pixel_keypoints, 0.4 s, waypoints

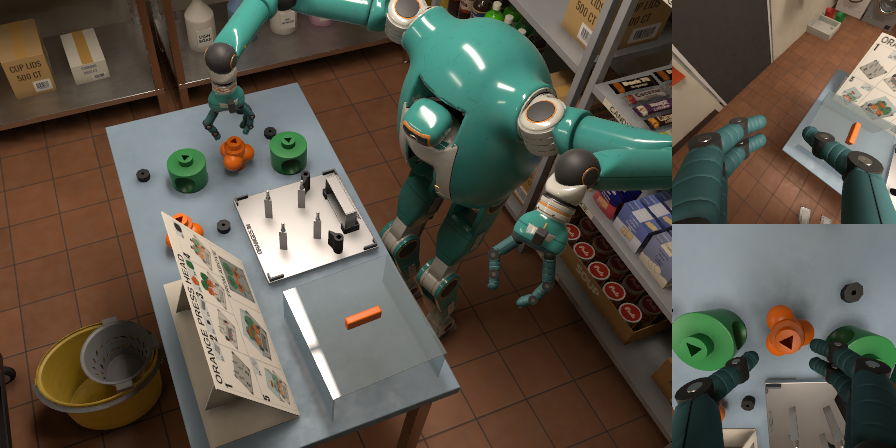R -272 -241 1742, -3 60 80, 90 -33 28, 56, tips 0 -37 145, 12 36 146, -12 36 147. L 304 116 1179, -42 88 24, -82 -48 32, 39, tips 0 29 146, 12 -27 147, -12 -27 147. Base. Camera 1376, 3 -61 -79

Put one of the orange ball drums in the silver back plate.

R393325522382382520412368521t500500500i500501500m500500500 L705508500655583501688611499t500500500i500500500m500500500 B500500500
